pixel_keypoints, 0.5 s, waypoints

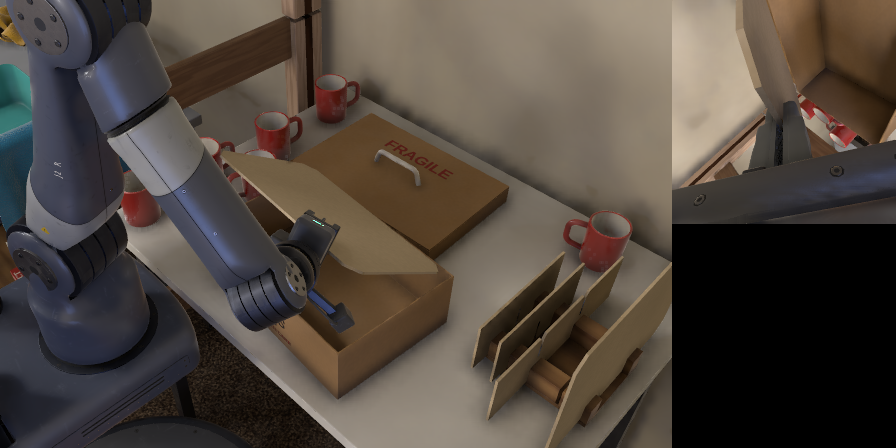R -20 23 971, 24 -22 94, -43 85 31, 3. Base. Camera 914, 0 -74 -68

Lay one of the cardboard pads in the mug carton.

R464612548491563543485579541 B500500500
